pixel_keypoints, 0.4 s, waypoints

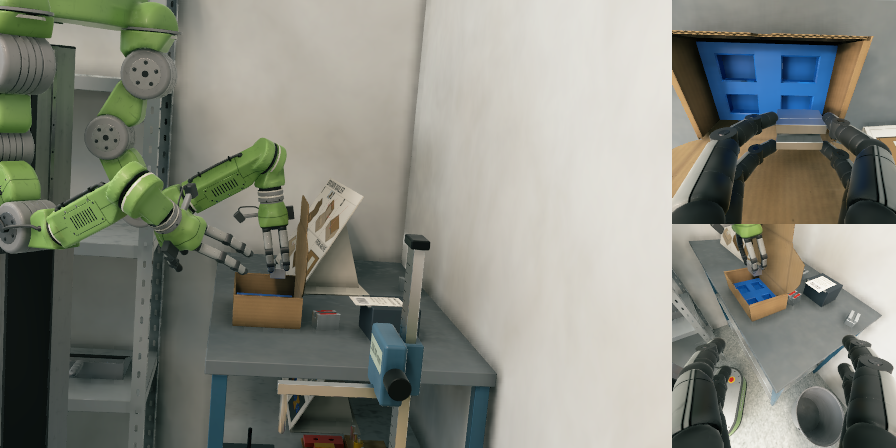R -236 67 1665, 40 49 77, 89 1 -46, 126, tips 18 -74 147, 18 74 147, -18 74 147, -18 -74 147. L -136 94 2068, 9 98 17, -11 -16 98, 49, tips 19 50 148, 18 -15 147, -18 -14 147, -18 51 147. Base. Camera 537, 8 -98 -15

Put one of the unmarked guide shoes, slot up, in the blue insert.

R342505500 L438508506443579502444587509t500490500i500514494m500513496r500487500 B500500500
